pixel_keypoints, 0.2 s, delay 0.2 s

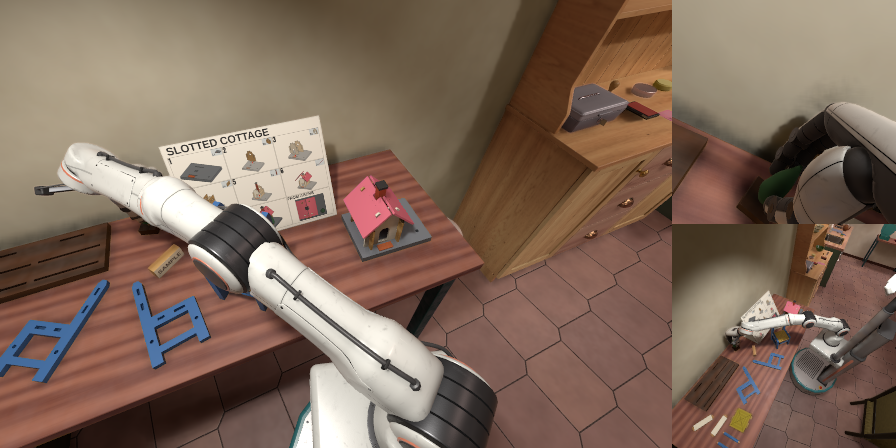R -563 -39 862, -9 65 76, -27 -75 61, 23, tips 21 44 177, 34 89 178, 9 87 178, -14 57 92, -30 56 83. Base. Camera 726, 0 -63 -78

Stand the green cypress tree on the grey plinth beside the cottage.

R283426489302479496304469485t501511497i499494499m500495498r500500494l501501495 B500500500
